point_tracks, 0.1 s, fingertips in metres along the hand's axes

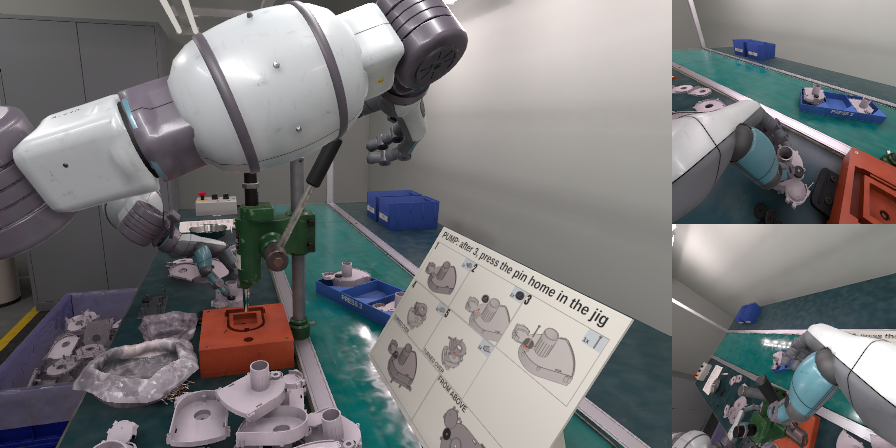R 31 -136 700, -64 26 72, 76 23 60, 72, tips 21 11 153, 30 104 155, 6 104 154. L -263 153 1084, 52 85 -8, -47 20 -86, 19, tips 22 -37 153, 33 -77 154, 9 -77 153. Base. Camera 1231, 1 -97 -23
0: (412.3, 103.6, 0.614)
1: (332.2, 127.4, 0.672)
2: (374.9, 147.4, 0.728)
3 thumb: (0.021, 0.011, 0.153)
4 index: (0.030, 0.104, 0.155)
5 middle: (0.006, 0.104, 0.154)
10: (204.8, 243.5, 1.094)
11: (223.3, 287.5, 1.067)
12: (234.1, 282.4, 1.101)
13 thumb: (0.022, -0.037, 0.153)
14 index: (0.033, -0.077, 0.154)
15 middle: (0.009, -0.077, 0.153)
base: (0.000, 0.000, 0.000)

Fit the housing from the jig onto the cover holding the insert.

0: (412.3, 103.8, 0.614)
1: (332.3, 127.5, 0.672)
2: (374.9, 147.5, 0.728)
10: (204.6, 243.5, 1.095)
11: (225.1, 286.4, 1.074)
12: (231.9, 283.2, 1.095)
13 thumb: (0.023, -0.054, 0.148)
14 index: (0.032, -0.068, 0.151)
15 middle: (0.009, -0.070, 0.150)
